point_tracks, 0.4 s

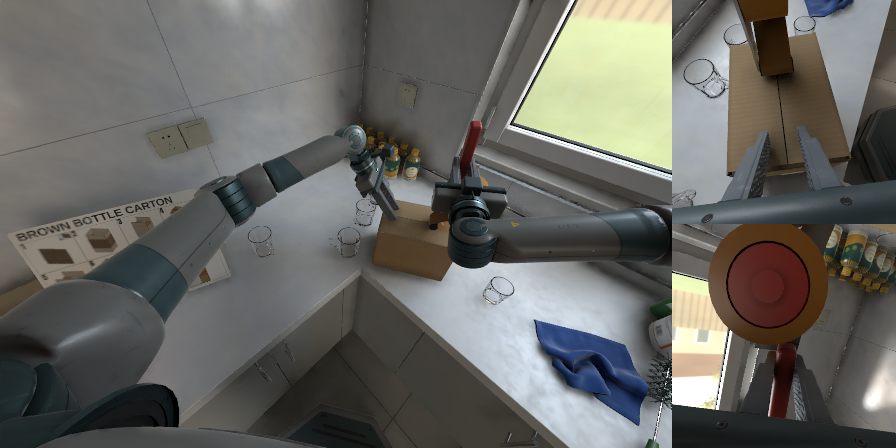R 310 -147 586, 30 -69 66, -95 -15 27, 22. L 178 -38 745, 56 69 46, -30 69 -66, 37. Base. Head 12 46. Camera 696, 0 -69 -72
0: (465.0, 192.8, 0.507)
1: (471.6, 163.5, 0.581)
2: (452.8, 162.1, 0.592)
10: (373.9, 180.7, 0.690)
11: (391.2, 216.8, 0.726)
12: (393.9, 204.7, 0.764)
base: (0.000, 0.000, 0.000)
head: (0.208, 0.803)

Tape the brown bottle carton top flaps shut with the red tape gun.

0: (454.6, 191.3, 0.515)
1: (457.4, 162.3, 0.591)
2: (448.5, 162.1, 0.598)
10: (370.8, 173.8, 0.680)
11: (388.1, 211.2, 0.716)
12: (391.1, 198.7, 0.756)
